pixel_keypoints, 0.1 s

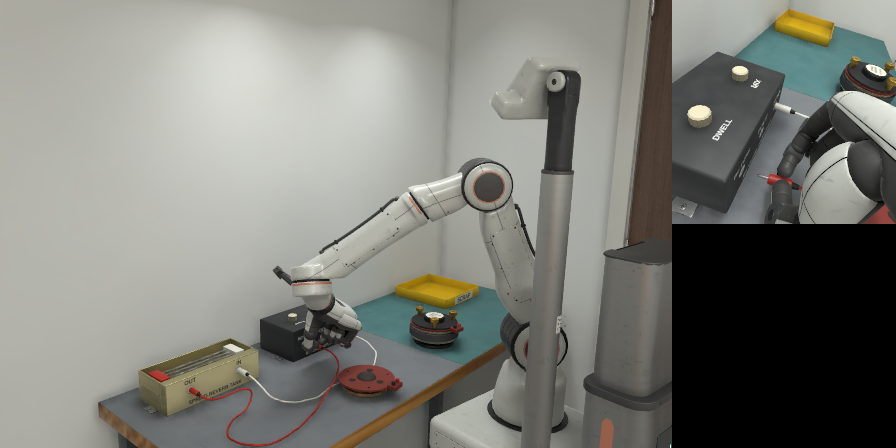R -43 312 1460, -27 86 44, 69 -14 71, 0, tips 25 51 155, 27 77 158, 9 64 89, -15 61 80, -31 60 72. Camera 1489, 1 -98 -20

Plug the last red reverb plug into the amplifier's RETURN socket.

R492629506475687504483683507t502519489i503481488m499500500r500500500l501500500
